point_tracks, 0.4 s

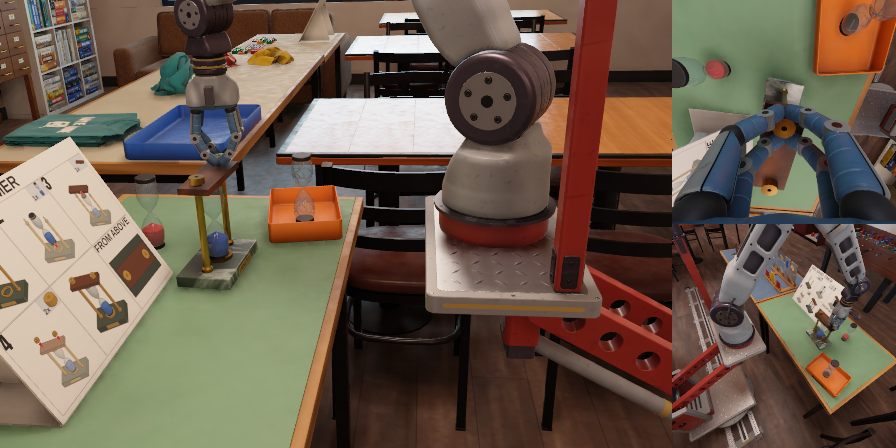R -215 -127 1221, 3 92 39, 100 -5 3, 0, tips 19 -5 147, 18 7 146, -18 7 147, -18 -6 147. Base. Camera 1337, -3 -92 -39
0: (211.3, 88.9, 1.175)
1: (212.7, 154.2, 1.221)
2: (223.6, 153.7, 1.222)
3: (0.019, -0.005, 0.147)
4: (0.018, 0.007, 0.146)
5: (-0.018, 0.007, 0.147)
6: (-0.018, -0.006, 0.147)
base: (0.000, 0.000, 0.000)

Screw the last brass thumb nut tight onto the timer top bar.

0: (211.4, 88.5, 1.175)
1: (208.4, 153.0, 1.227)
2: (228.1, 154.2, 1.216)
3: (0.018, -0.018, 0.146)
4: (0.018, 0.019, 0.146)
5: (-0.018, 0.019, 0.146)
6: (-0.018, -0.020, 0.146)
